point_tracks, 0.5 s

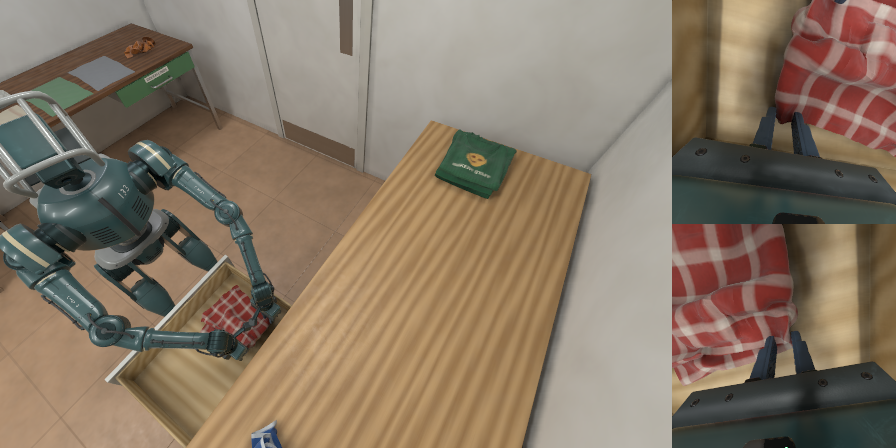R -356 472 1156, 11 46 88, 83 45 -33, 22. L -269 375 1219, -4 67 74, -84 -43 34, 23. Base. Camera 1902, -4 -57 -82
0: (228.1, 343.7, 1.051)
1: (237.3, 344.1, 1.164)
2: (245.3, 350.5, 1.149)
10: (264.0, 302.5, 1.130)
11: (263.8, 313.9, 1.227)
12: (272.0, 319.6, 1.212)
base: (0.000, 0.000, 0.000)

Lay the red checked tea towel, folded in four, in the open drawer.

0: (223.0, 339.7, 1.015)
1: (231.9, 339.6, 1.129)
2: (242.3, 348.0, 1.111)
10: (260.3, 297.1, 1.094)
11: (259.5, 308.5, 1.192)
12: (269.8, 315.8, 1.174)
